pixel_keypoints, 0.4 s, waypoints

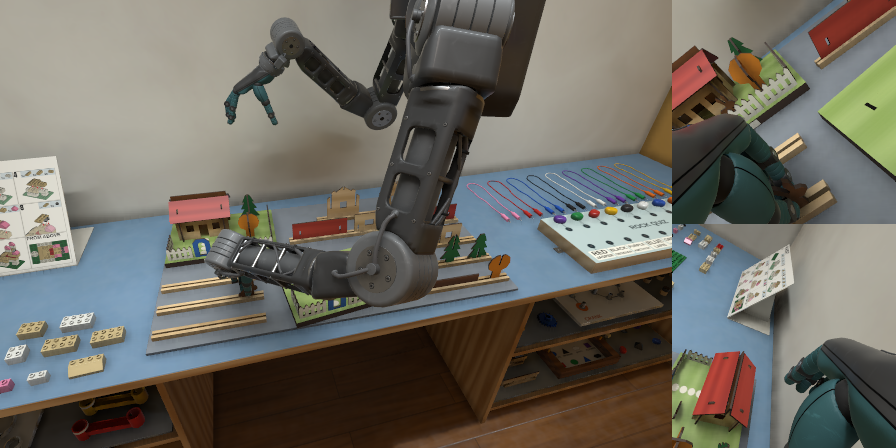R -220 -274 1014, 0 82 57, -100 -5 7, 96, tips 15 -12 123, 21 106 124, 4 106 125, -13 107 122. L -215 159 935, -1 83 56, 23 55 -81, 0, tips 16 -40 124, 21 -55 125, 4 -55 124, -10 -40 67. Base. Camera 705, 0 -82 -57

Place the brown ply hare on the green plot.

R410273500 L405532492411594493411586493t500485494i499506498m501507496r500500501 B500500500
